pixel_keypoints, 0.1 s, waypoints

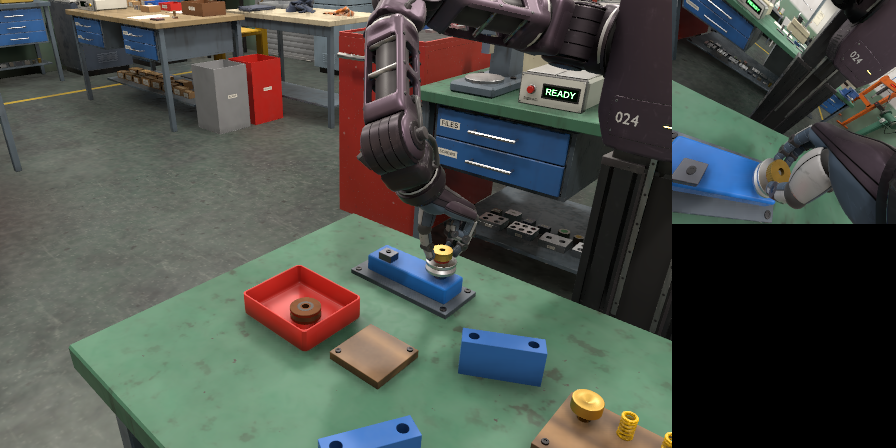R 151 37 778, 1 89 45, 91 -19 37, 23, tips 12 21 104, 20 56 106, 6 57 105, -8 36 47, -18 35 43. Base. Camera 1284, -1 -89 -45

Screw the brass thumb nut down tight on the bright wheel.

R612421500595539509614536492t502514496i499492498m499494498r500501500l501499501 B500500500
